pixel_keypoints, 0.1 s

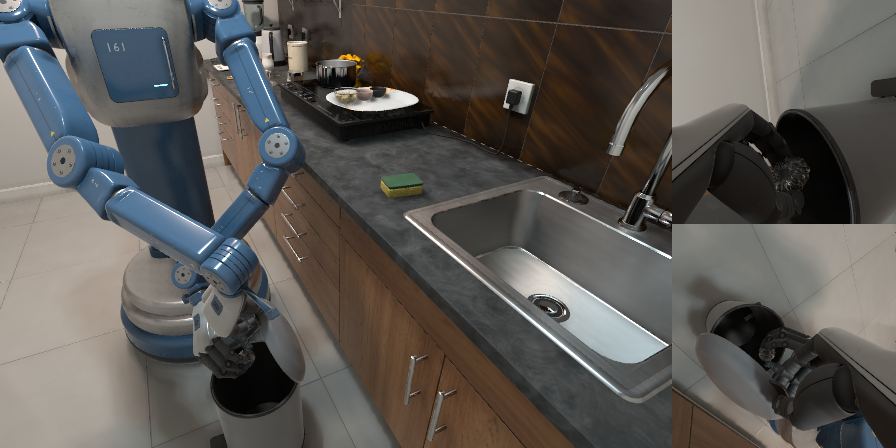R -198 220 942, 31 17 94, -72 69 11, 7, tips 21 60 175, 30 91 177, 6 85 177, -18 84 173, -39 88 155. L -266 379 1065, 73 59 33, 19 -64 74, 48, tips 21 -31 176, 30 -101 178, 6 -101 178, -17 -95 173, -39 -98 155. Camera 1280, 0 -84 -54

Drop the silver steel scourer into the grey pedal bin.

R393634500423625500418634499t500503499i500498500m500499500r500500500l500501500 L380682507418700501411726511t501491498i500506499m500503499l500500500
